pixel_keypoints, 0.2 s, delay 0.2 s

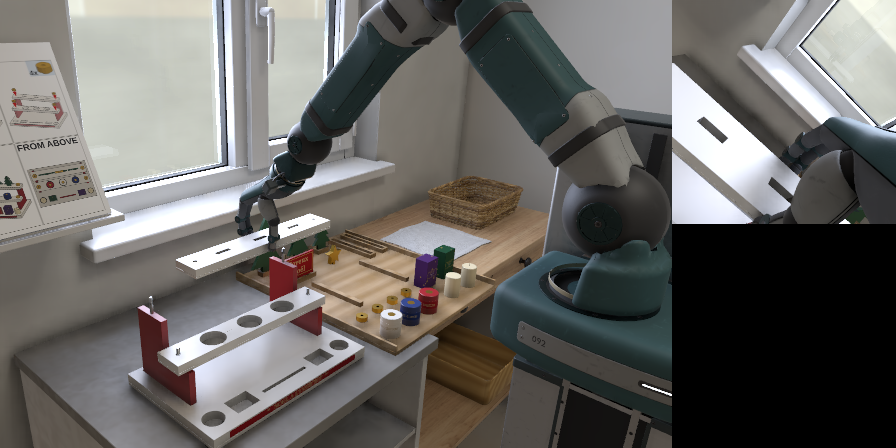R -147 29 1121, -4 93 35, -75 -26 60, 52, tips 15 12 124, 21 79 126, 4 79 126. Base. Camera 1439, 3 -94 -35

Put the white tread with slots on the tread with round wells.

R423430501433527505413515497t501524496i500485498m500490498 B578500499
